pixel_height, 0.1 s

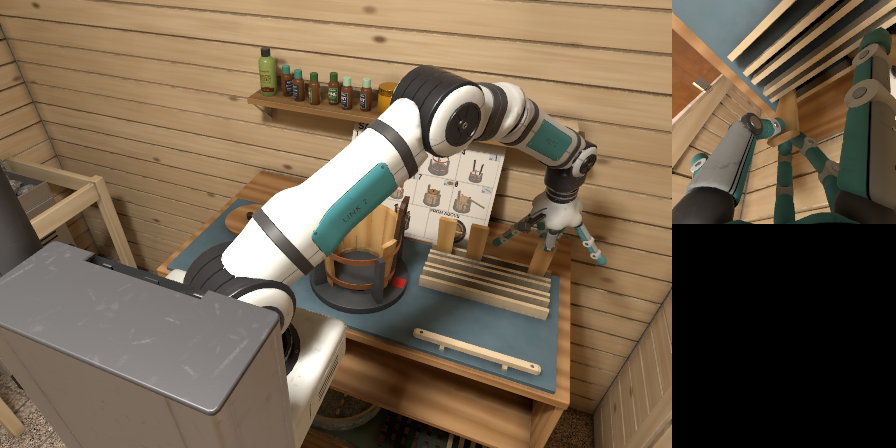R 480 663 791, 15 98 14, 38 -18 91, 8, tips 0 -12 146, 108 -36 133, 7 10 145, -6 11 146, -107 -35 135. Base. Camera 819, -1 61 79, 100 1 0

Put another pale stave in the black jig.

R548238166500500500505t500529478i494502505m486479482r514477481l505501504 B500500500
